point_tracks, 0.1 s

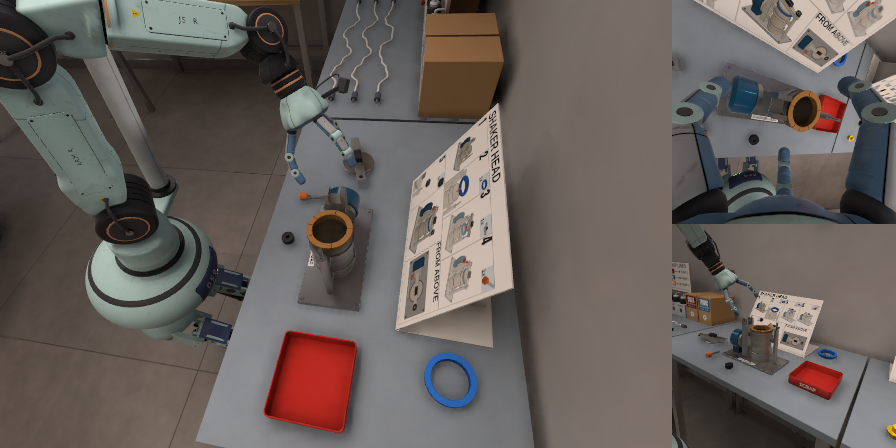R -10 -128 701, 47 79 39, -39 59 -71, 128, tips 0 -72 147, 63 36 147, -62 36 147. Camera 731, -9 -58 -81
0: (299.7, 105.4, 0.654)
1: (343.6, 144.6, 0.754)
2: (314.4, 178.0, 0.649)
3: (0.000, -0.072, 0.147)
4: (0.063, 0.036, 0.147)
5: (-0.062, 0.036, 0.147)

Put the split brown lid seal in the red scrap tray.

0: (302.4, 116.7, 0.624)
1: (348.0, 160.4, 0.716)
2: (307.0, 194.3, 0.619)
4: (0.062, 0.036, 0.147)
5: (-0.061, 0.036, 0.147)
